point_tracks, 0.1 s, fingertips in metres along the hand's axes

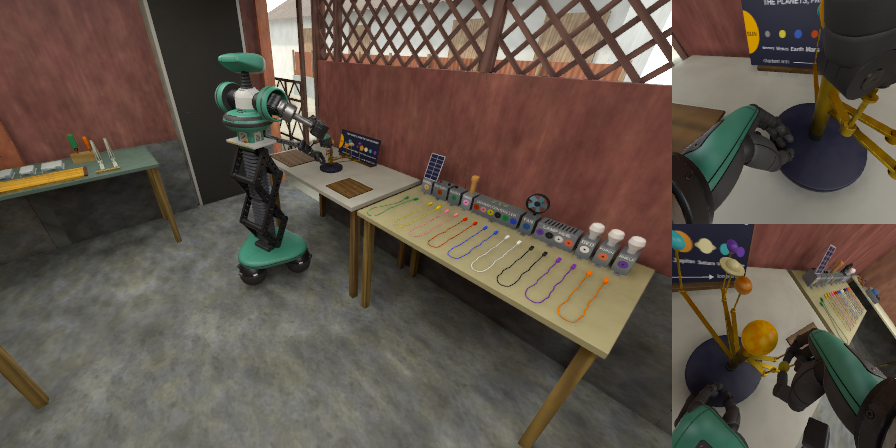R -73 -552 2189, 0 85 52, 91 21 -35, 5, tips 18 33 106, 19 60 108, 7 44 64, -10 41 58, -22 41 52. L -100 -469 2317, 50 82 27, -38 49 -79, 6, tips 15 -36 124, 24 -57 125, 6 -58 125, -10 -41 66, -22 -39 60. Base. Camera 1659, -1 -85 -53
0: (324.7, 130.9, 2.126)
1: (323.6, 147.3, 2.193)
2: (326.6, 147.7, 2.184)
3 thumb: (0.018, 0.033, 0.106)
4 index: (0.019, 0.060, 0.108)
5 middle: (0.007, 0.044, 0.064)
6 ring: (-0.010, 0.041, 0.058)
7 little: (-0.022, 0.041, 0.052)
10: (314.0, 148.7, 2.285)
11: (321.4, 163.0, 2.307)
12: (322.8, 161.9, 2.328)
13 thumb: (0.015, -0.036, 0.124)
14 index: (0.024, -0.057, 0.125)
15 middle: (0.006, -0.058, 0.125)
16 ring: (-0.010, -0.041, 0.066)
17 little: (-0.022, -0.039, 0.060)
base: (0.000, 0.000, 0.000)

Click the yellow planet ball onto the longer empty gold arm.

0: (324.9, 131.0, 2.128)
1: (323.9, 147.5, 2.194)
2: (326.5, 147.8, 2.187)
3 thumb: (0.017, 0.034, 0.104)
4 index: (0.018, 0.057, 0.106)
5 middle: (0.007, 0.045, 0.065)
6 ring: (-0.010, 0.041, 0.059)
7 little: (-0.021, 0.041, 0.052)
10: (313.9, 150.2, 2.293)
11: (321.0, 164.6, 2.312)
12: (322.7, 163.3, 2.338)
13 thumb: (0.015, -0.036, 0.125)
14 index: (0.024, -0.057, 0.126)
15 middle: (0.005, -0.069, 0.130)
17 little: (-0.021, -0.039, 0.060)
